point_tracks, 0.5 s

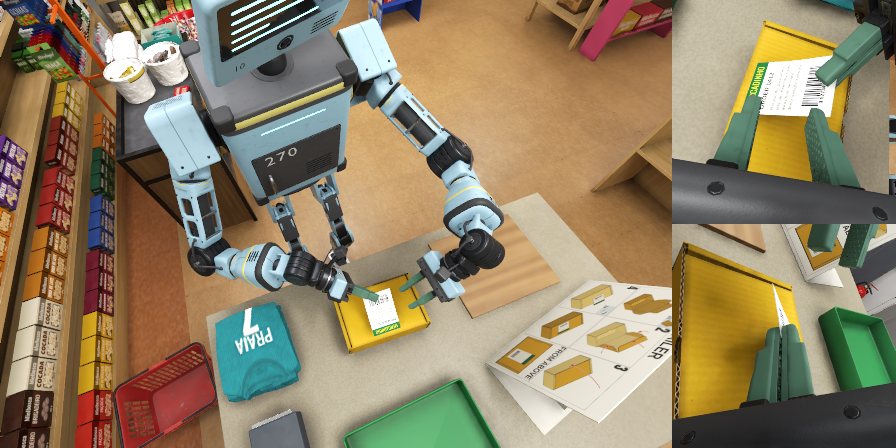R 98 192 827, 91 38 16, 12 13 -98, 0. L 182 179 775, -64 60 48, -38 -79 49, 36. Base. Camera 951, -8 -51 -86
0: (330.5, 279.5, 0.808)
1: (371.1, 294.1, 0.837)
2: (372.8, 296.8, 0.817)
10: (447.6, 269.7, 0.717)
11: (402.9, 285.5, 0.788)
12: (414.0, 305.8, 0.761)
base: (0.000, 0.000, 0.000)

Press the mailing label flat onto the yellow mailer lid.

0: (330.2, 279.1, 0.855)
1: (368.7, 293.0, 0.884)
2: (370.3, 295.5, 0.864)
10: (419.2, 292.5, 0.769)
11: (380.8, 305.2, 0.844)
12: (390.5, 324.8, 0.817)
